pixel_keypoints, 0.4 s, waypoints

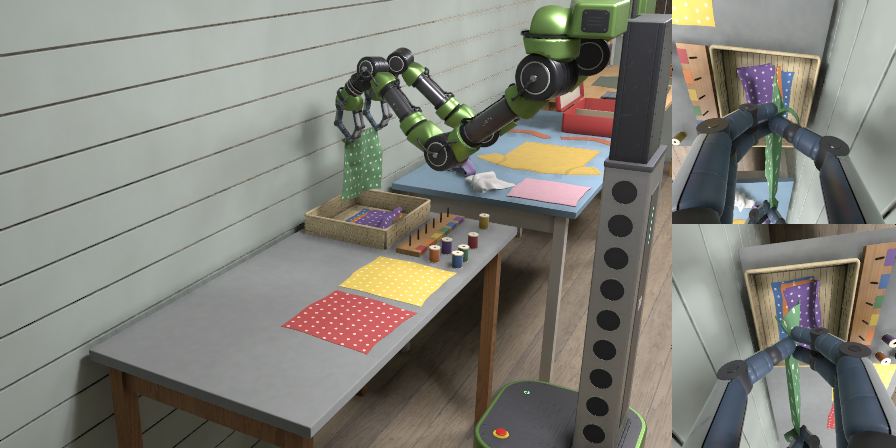R 128 -328 2534, -6 92 38, 86 25 -45, 0, tips 0 3 142, 12 15 145, -12 15 145. L 33 -274 2382, -7 92 39, -86 -25 44, 0, tips 0 -7 139, 12 -15 145, -12 -17 148. Base. Camera 897, -1 -94 -35

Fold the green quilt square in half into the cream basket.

R537298503532351503538352503t500509495i500491497m500492497 L510313503505368503510370503t500484488i500521490m500511497 B500500500
